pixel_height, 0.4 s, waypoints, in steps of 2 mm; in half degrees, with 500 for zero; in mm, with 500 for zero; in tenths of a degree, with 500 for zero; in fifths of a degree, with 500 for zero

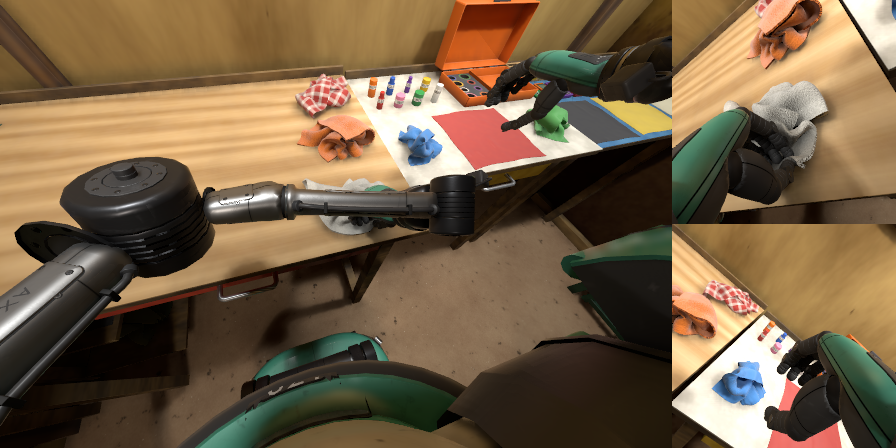R 321 228 400, -13 94 32, -38 -34 86, 40, tips 15 19 124, 21 74 125, 4 75 125, -12 75 121, -28 77 109. L 105 406 260, -1 100 1, 55 1 -84, 2, tips 17 -45 119, 21 -60 123, 4 -63 122, -13 -64 122, -28 -67 110. Base. Head -17 49. Camera 1241, 4 85 53, 100 -5 0

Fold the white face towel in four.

R500111506500500500499t500500500i500500500m500500500l500500500 L373222416499500499498t502484493i499513497m500507500r500505500l500505500 B500500500
